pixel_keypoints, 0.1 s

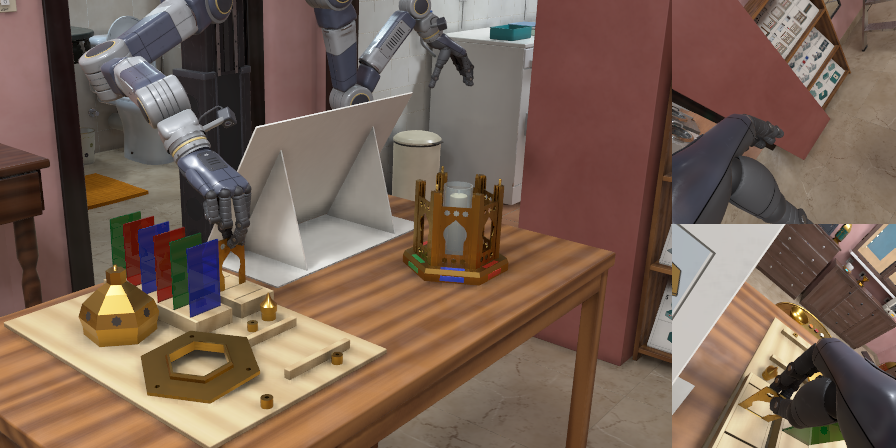R -158 20 1278, 7 96 26, 74 12 -66, 0, tips 15 37 125, 24 52 126, 7 52 126, -10 40 66, -22 40 60. L 316 -387 2284, -1 94 33, -93 11 -35, 96, tips 15 12 123, 21 -106 124, 4 -106 125, -13 -107 122, -28 -104 102. Base. Camera 553, 1 -94 -33

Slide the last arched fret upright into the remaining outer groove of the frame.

R388384494t501511496i499494498m499497497r500500498l501500498 L616222500595290500632287500 B500500500
